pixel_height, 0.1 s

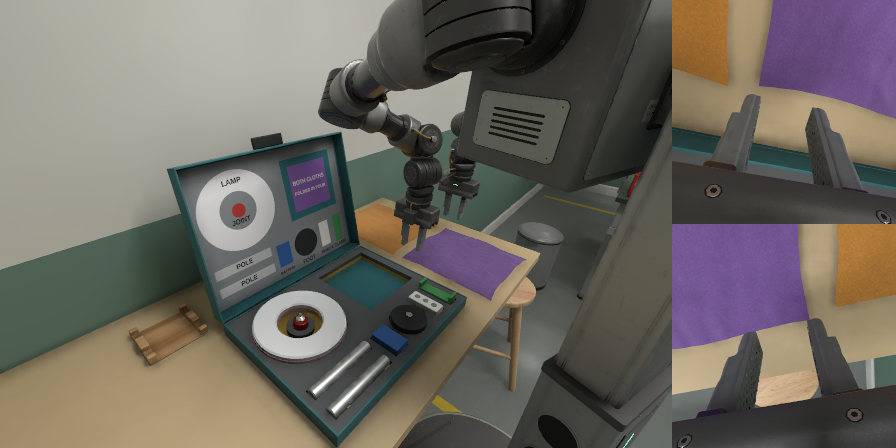R 390 473 983, 0 100 0, -73 0 68, 36. L 223 484 811, 0 100 0, 73 0 -68, 36. Base. Camera 546, 1 47 88, 100 -2 0

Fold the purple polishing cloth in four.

R451220047500500500500 L412246045500500500500 B500500500
